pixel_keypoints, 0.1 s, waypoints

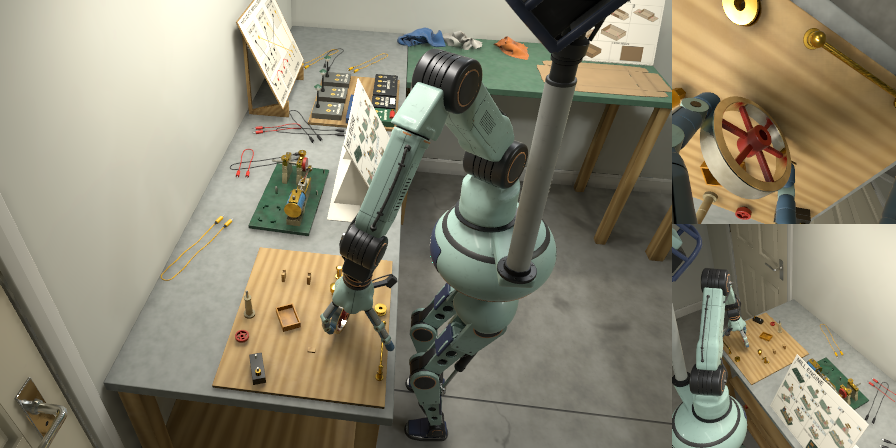R 26 225 1178, -11 72 68, -12 67 -73, 134, tips 0 -71 147, 98 56 127, -34 23 148. Base. Camera 1853, 3 -76 -65

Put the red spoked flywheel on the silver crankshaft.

R514590499510604495504678505t500524503i500500500m512479494 B499500500
